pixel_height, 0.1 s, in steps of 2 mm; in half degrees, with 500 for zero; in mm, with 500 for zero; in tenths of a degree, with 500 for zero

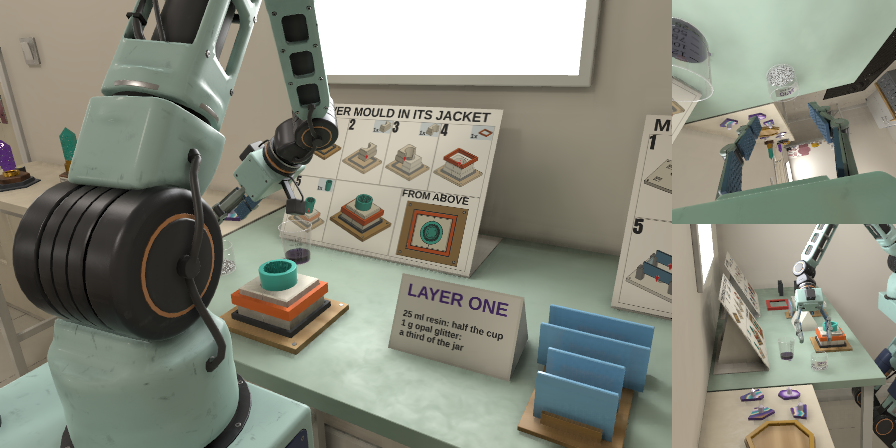R -218 323 898, -64 66 40, -52 1 -85, 84. Base. Camera 1230, -2 36 93, 100 6 0

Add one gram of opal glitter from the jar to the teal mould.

R221231441501502503500
